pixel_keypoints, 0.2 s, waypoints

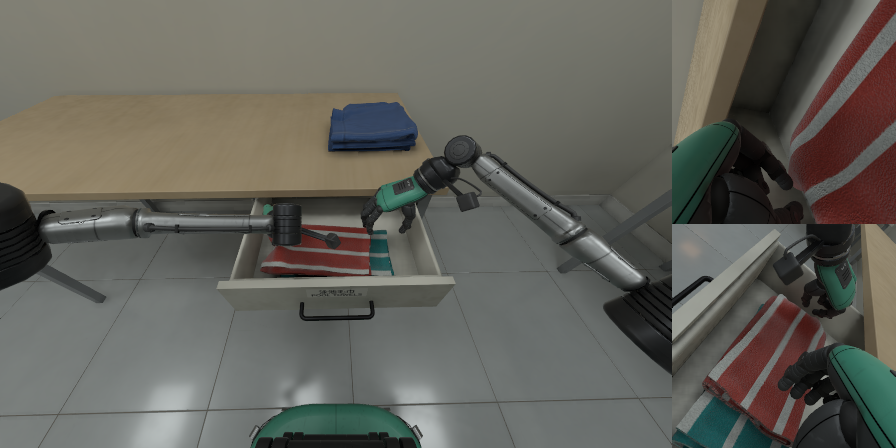R 121 12 536, -1 66 75, -100 -1 -1, 61, tips 15 9 124, 21 85 126, 4 85 125, -13 86 122, -27 88 109. L -158 36 591, -47 56 68, -3 76 -65, 3, tips 15 -34 124, 16 -61 124, 6 -43 73, -10 -40 66, -21 -39 59. Base. Head 0 35. Camera 1197, 0 -66 -75

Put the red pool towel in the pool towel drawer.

R560448500564506500533505500t500500500i500499500m500500500r500500500l500500500 L455484518439530512442516520t500503501i500498501m500500501r500500499l500500500 B500501500 E498500
